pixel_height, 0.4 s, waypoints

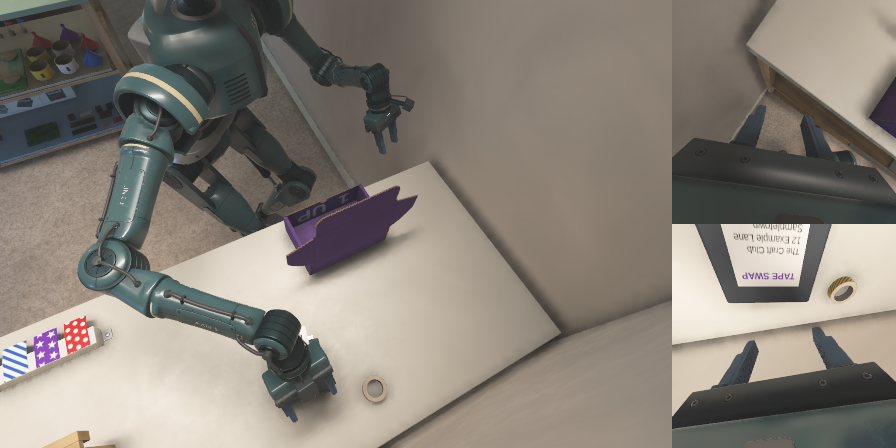R -11 776 39, 26 87 -41, 84 0 54, 76. L 194 848 738, 31 91 -27, -64 -1 -77, 50. Base. Camera 915, 4 88 48, 100 -4 0

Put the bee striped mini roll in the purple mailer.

R375383050511509506501 L387143067500500500500 B500500500
